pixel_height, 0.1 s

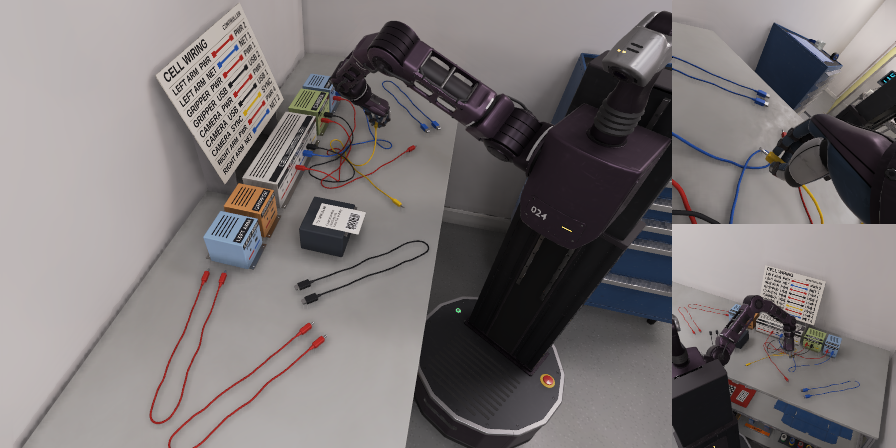R 120 739 1101, 0 99 16, 100 0 1, 6, tips 15 31 104, 21 50 106, 5 49 105, -9 35 47, -19 35 43. Base. Camera 831, 0 73 68, 100 0 0

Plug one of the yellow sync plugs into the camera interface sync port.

R372117092500471500494t501513495i498493498m500493497r500500500l500500500 B500500500
